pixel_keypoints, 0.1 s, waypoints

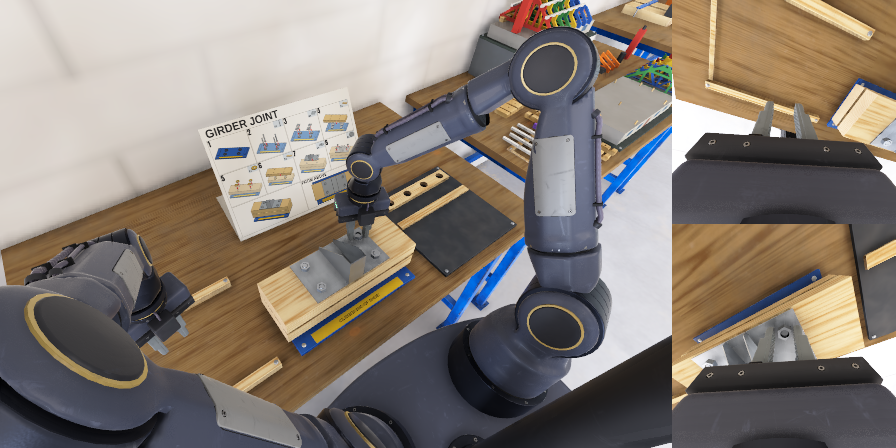R 51 21 838, -4 65 76, 97 -16 19, 26. L -277 192 600, -3 65 76, 62 -58 52, 29. Base. Camera 760, 3 -65 -76

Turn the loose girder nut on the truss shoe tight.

R525458500516513503525511497 L309617500348652500323685500 B500500500
